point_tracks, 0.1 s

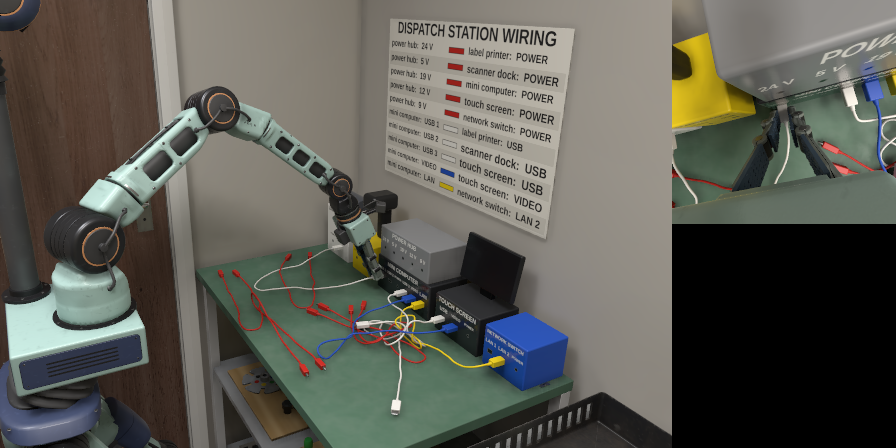R 100 123 1590, 37 78 50, 47 31 -82, 16. Base. Camera 730, 1 -94 -35
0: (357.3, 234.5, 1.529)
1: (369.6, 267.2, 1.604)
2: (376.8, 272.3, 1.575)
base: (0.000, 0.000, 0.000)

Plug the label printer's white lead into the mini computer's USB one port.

0: (357.7, 234.3, 1.529)
1: (368.2, 266.2, 1.610)
2: (378.2, 273.3, 1.569)
